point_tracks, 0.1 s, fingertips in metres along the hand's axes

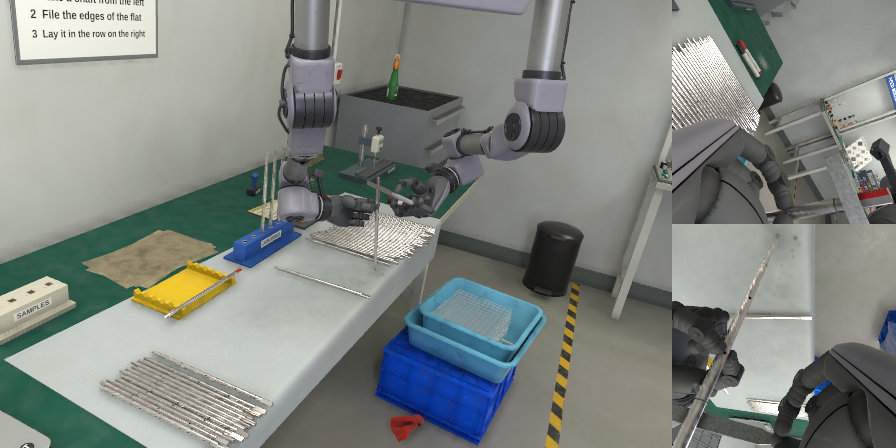R 134 -64 1293, -85 -13 -51, -16 99 3, 0, tips 15 34 109, 21 52 110, 5 45 62, -12 43 55, -28 40 51. L 110 -42 1371, 98 10 -14, -15 2 -99, 0, tips 15 -36 108, 21 -52 109, 5 -45 63, -12 -43 56, -28 -41 51. Base. Camera 646, 11 -92 -38
0: (431.5, 202.9, 1.354)
1: (393.0, 191.3, 1.293)
2: (391.6, 199.7, 1.293)
3 thumb: (0.015, 0.034, 0.109)
4 index: (0.021, 0.052, 0.110)
5 middle: (0.005, 0.045, 0.062)
6 ring: (-0.012, 0.043, 0.055)
7 little: (-0.028, 0.040, 0.051)
10: (331.8, 201.8, 1.389)
11: (379.2, 206.2, 1.361)
12: (379.7, 206.3, 1.381)
13 thumb: (0.015, -0.036, 0.108)
14 index: (0.021, -0.052, 0.109)
15 middle: (0.005, -0.045, 0.063)
16 ring: (-0.012, -0.043, 0.056)
17 little: (-0.028, -0.041, 0.051)
base: (0.000, 0.000, 0.000)

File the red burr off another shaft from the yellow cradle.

0: (436.7, 205.5, 1.337)
1: (397.8, 193.7, 1.276)
2: (396.4, 202.3, 1.277)
3 thumb: (0.019, 0.051, 0.100)
4 index: (0.020, 0.036, 0.098)
10: (331.4, 203.0, 1.387)
11: (378.8, 207.4, 1.361)
12: (379.3, 207.5, 1.380)
13 thumb: (0.018, -0.052, 0.100)
14 index: (0.020, -0.038, 0.099)
